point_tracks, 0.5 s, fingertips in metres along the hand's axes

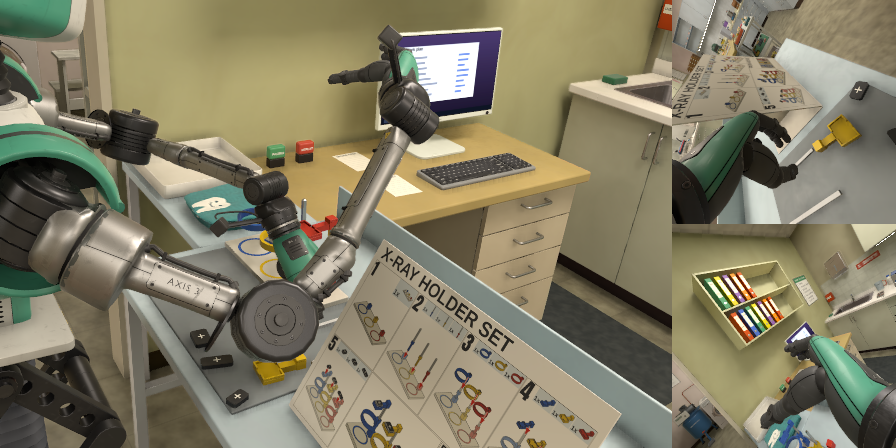R 41 -256 1089, -66 -24 71, 71 -50 49, 96, tips 15 -12 123, 21 106 124, 4 106 125, -13 107 122, -28 104 102. L -55 148 1193, 15 82 55, -47 -43 77, 35, tips 15 -22 125, 23 -71 126, 6 -71 125, -10 -40 66, -21 -39 59. Base. Camera 1614, 8 -89 -45
0: (416.2, 69.4, 1.003)
1: (335.0, 78.0, 1.061)
2: (385.2, 49.9, 1.117)
3 thumb: (0.015, -0.012, 0.123)
4 index: (0.021, 0.106, 0.124)
5 middle: (0.004, 0.106, 0.125)
6 ring: (-0.013, 0.107, 0.122)
7 little: (-0.028, 0.104, 0.102)
10: (290.6, 253.0, 1.127)
11: (297.0, 299.0, 1.214)
12: (310.3, 315.4, 1.172)
13 thumb: (0.015, -0.022, 0.125)
14 index: (0.023, -0.071, 0.126)
15 middle: (0.006, -0.071, 0.125)
16 ring: (-0.010, -0.040, 0.066)
17 little: (-0.021, -0.039, 0.059)
base: (0.000, 0.000, 0.000)

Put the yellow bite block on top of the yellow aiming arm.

0: (416.0, 69.4, 1.003)
1: (334.9, 78.1, 1.061)
2: (385.1, 50.0, 1.117)
10: (285.7, 283.8, 1.130)
11: (292.5, 327.7, 1.218)
12: (305.2, 345.2, 1.175)
base: (0.000, 0.000, 0.001)
